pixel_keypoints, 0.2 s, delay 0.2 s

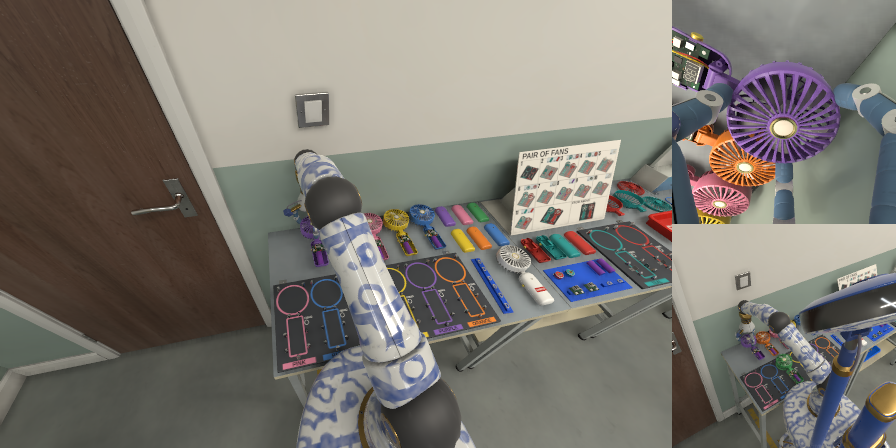R -79 -1 906, 1 68 74, -21 -72 66, 90, tips 0 -54 147, 46 26 147, -45 26 147. Base. Camera 730, 0 -69 -73

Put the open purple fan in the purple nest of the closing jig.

R494456439498512449492482442t500516498i478488496m522487496 B500500500
